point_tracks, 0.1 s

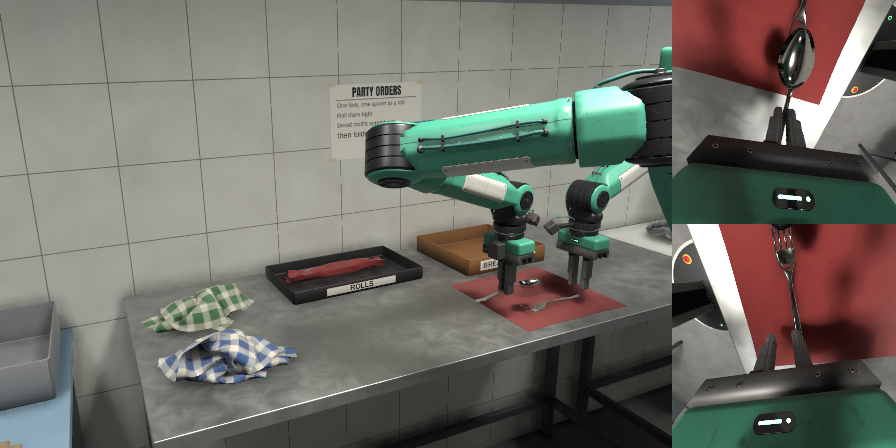R 579 138 1353, 2 97 26, -45 -23 86, 23. L 382 143 1273, 3 96 27, 48 22 -85, 7. Base. Camera 567, -3 -96 -27
0: (582.5, 232.5, 1.321)
1: (585.1, 283.7, 1.334)
2: (570.2, 278.0, 1.372)
10: (507.8, 235.6, 1.240)
11: (509.5, 288.7, 1.261)
12: (500.6, 284.8, 1.284)
base: (0.000, 0.000, 0.000)

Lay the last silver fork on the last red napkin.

0: (598.6, 231.4, 1.319)
1: (600.8, 282.9, 1.331)
2: (585.5, 277.2, 1.369)
10: (522.9, 235.9, 1.253)
11: (524.2, 288.3, 1.275)
12: (515.2, 284.5, 1.297)
